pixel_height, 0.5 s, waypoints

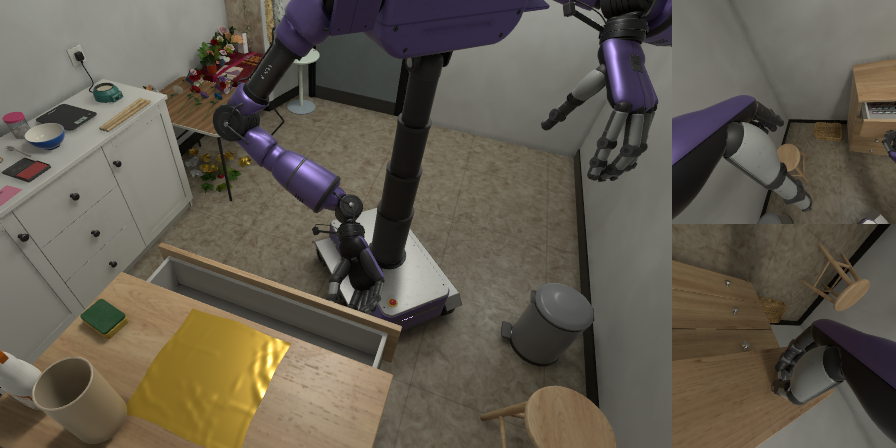R 49 1059 654, -38 8 -92, 67 71 -22, 21, tips 26 57 218, 37 104 219, 6 106 219, -22 99 213, -49 103 192. L 603 554 830, -24 97 -3, -23 -3 97, 168, tips 26 19 216, 37 -182 218, 7 -183 219, -22 -184 213, -49 -181 180. Camera 1118, 3 72 70, 100 -4 0

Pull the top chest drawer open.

R352282057500500500485t505536487i498481493m501490496r500500500l500500500 L572144564500500500500t500500500i500500500m500500500
